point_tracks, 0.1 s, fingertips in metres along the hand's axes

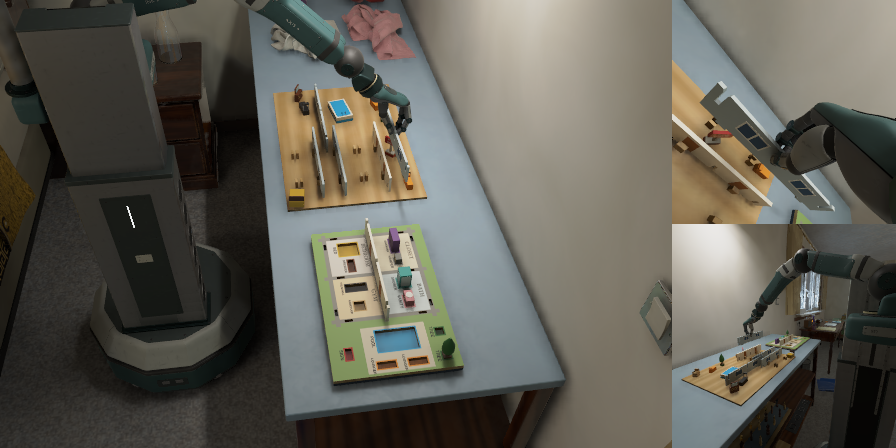R 154 -252 1712, 6 81 58, 99 -13 7, 1, tips 15 40 124, 24 55 125, 6 56 125. Base. Camera 1214, 0 -69 -72
0: (392.4, 86.1, 1.642)
1: (389.2, 128.7, 1.711)
2: (396.7, 127.8, 1.713)
3 thumb: (0.015, 0.040, 0.124)
4 index: (0.024, 0.055, 0.125)
5 middle: (0.006, 0.056, 0.125)
base: (0.000, 0.000, 0.000)

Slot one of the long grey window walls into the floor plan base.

0: (392.6, 86.6, 1.642)
1: (389.4, 129.1, 1.710)
2: (396.7, 128.3, 1.712)
3 thumb: (0.017, 0.059, 0.116)
4 index: (0.022, 0.045, 0.122)
5 middle: (0.005, 0.046, 0.120)
base: (-0.037, 0.000, -0.001)
